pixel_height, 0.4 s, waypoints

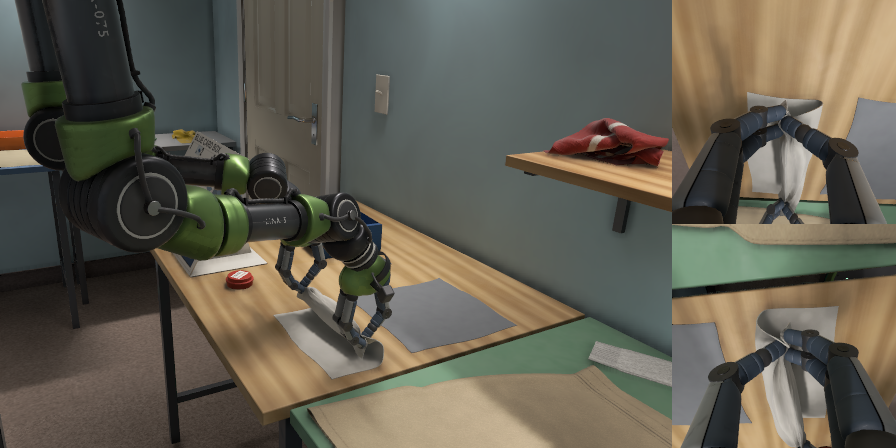R 57 490 864, -1 100 1, -88 0 -48, 0, tips 0 -6 142, 12 8 144, -12 6 144. L -57 474 1038, 0 100 0, 88 0 48, 0, tips 0 5 141, 12 -6 144, -12 -7 144. Base. Camera 537, 1 32 95, 100 -3 0

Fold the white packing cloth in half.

R360343036500500499501t500515492i500486494m500488494 L290293049500500501500t500485492i500512494m500513494 B500499500
